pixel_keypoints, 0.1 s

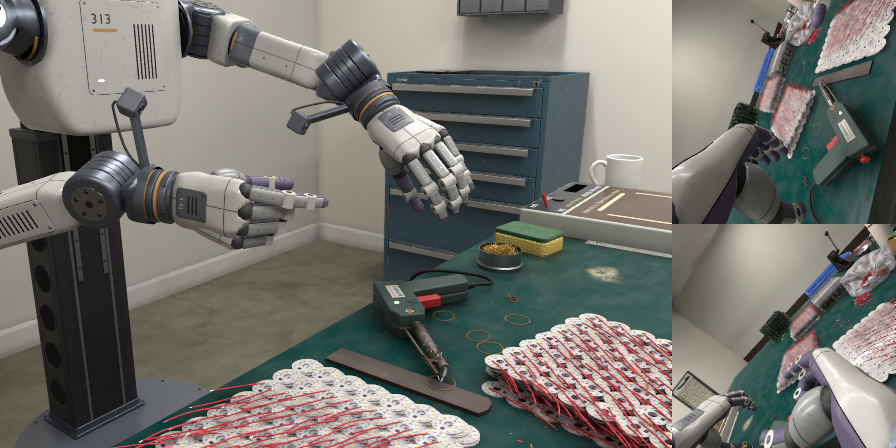R -43 -36 725, 87 -5 48, 48 27 -83, 48, tips 15 4 124, 15 90 125, 6 43 74, -10 40 66, -22 39 60. L 123 -23 830, 44 86 25, -32 -11 94, 62, tips 15 -8 124, 21 -85 126, 4 -85 125, -12 -86 122, -27 -88 110. Camera 326, 0 -96 -27

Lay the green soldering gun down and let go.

done
